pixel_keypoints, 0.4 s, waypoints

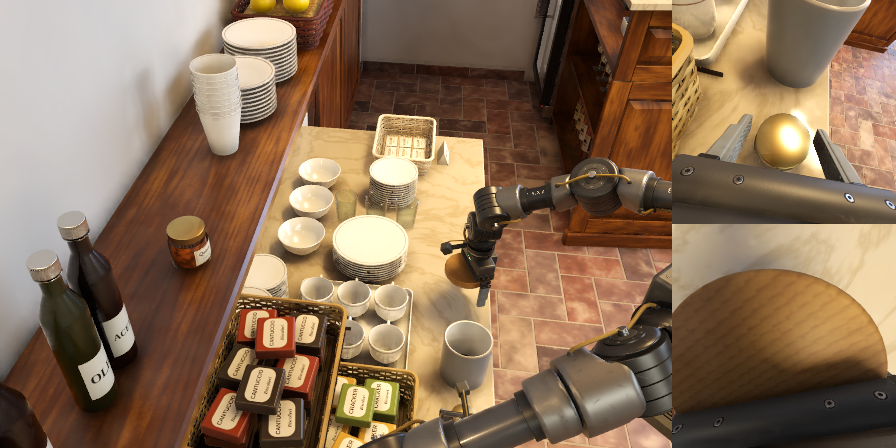R 359 162 1684, 0 76 65, -20 -63 75, 108. L 276 416 1391, 11 7 99, 99 8 -12, 76. Camera 1255, 0 -77 -64

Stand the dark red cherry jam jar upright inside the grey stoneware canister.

R641541500643615503627568498 L633760508649787495604779495
